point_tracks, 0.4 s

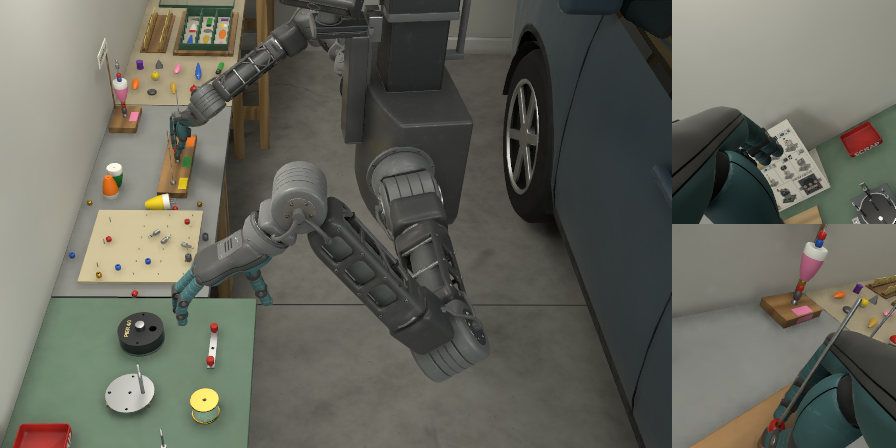R -445 -215 2253, -23 82 53, -53 -56 63, 2, tips 15 34 125, 16 58 126, 6 44 70, -10 40 62. L -159 112 1149, -4 76 65, 99 -7 14, 96, tips 15 12 123, 21 -106 124, 4 -106 125, -13 -107 122. Base. Camera 1389, 4 -76 -65
0: (181.5, 108.0, 2.189)
1: (177.5, 148.2, 2.246)
2: (174.4, 144.3, 2.259)
3: (0.015, 0.034, 0.125)
4: (0.016, 0.058, 0.126)
5: (0.006, 0.044, 0.070)
6: (-0.010, 0.040, 0.062)
10: (218.9, 238.3, 1.071)
11: (264.5, 297.8, 1.156)
12: (182.6, 304.6, 1.141)
13: (0.015, 0.012, 0.123)
14: (0.021, -0.106, 0.124)
15: (0.004, -0.106, 0.125)
16: (-0.013, -0.107, 0.122)
base: (0.000, 0.000, 0.000)

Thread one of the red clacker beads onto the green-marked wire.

0: (181.6, 108.5, 2.190)
1: (177.5, 148.5, 2.247)
2: (174.6, 144.9, 2.260)
3: (0.015, 0.037, 0.124)
4: (0.016, 0.054, 0.125)
10: (219.2, 238.5, 1.071)
11: (264.7, 297.9, 1.157)
12: (182.8, 304.7, 1.141)
